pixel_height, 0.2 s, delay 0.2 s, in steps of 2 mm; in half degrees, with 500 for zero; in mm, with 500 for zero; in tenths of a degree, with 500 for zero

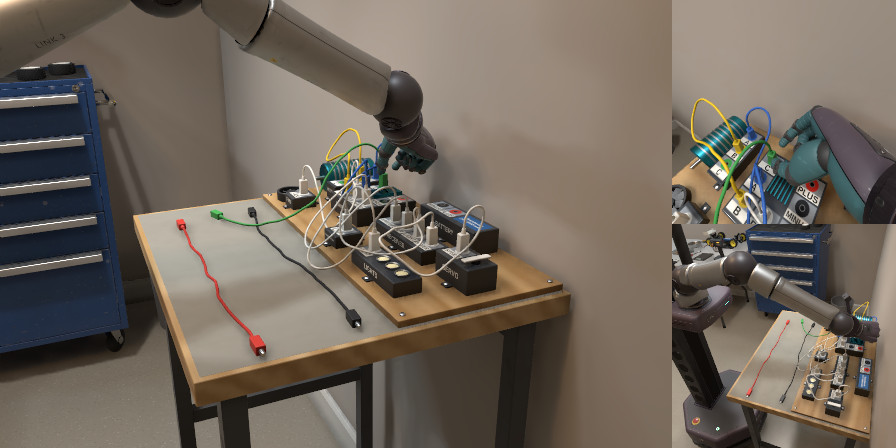R 90 285 1076, -35 78 52, 79 -5 61, 9, tips 15 30 124, 15 64 126, 7 44 71, -10 41 65, -22 40 58. Base. Camera 1190, -1 34 94, 100 2 0

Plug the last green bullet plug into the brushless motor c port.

R355139480500499502499t500500500i500499500m500500503r500500501l501499502 B500500500
